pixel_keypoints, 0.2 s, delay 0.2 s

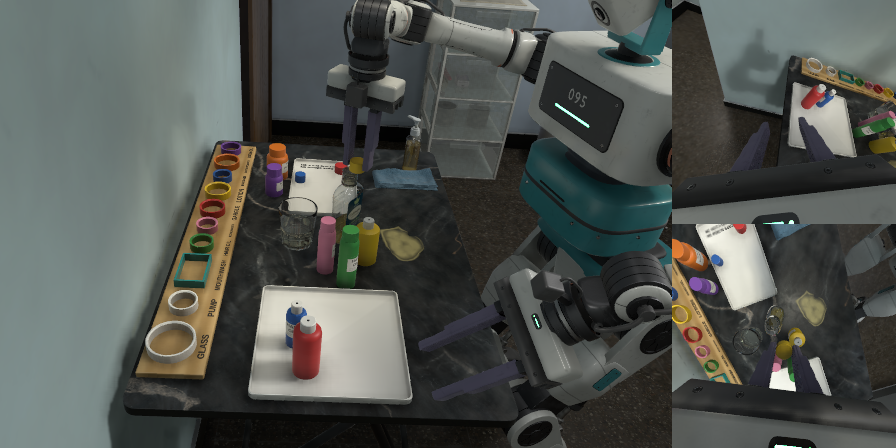R 41 -119 1063, -7 82 57, 88 32 -35, 29. L 132 187 735, -74 46 49, -19 -84 50, 54. Base. Camera 710, 7 -82 -56

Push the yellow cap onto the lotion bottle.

R536374493520456491539465495 L682663500 B500500500
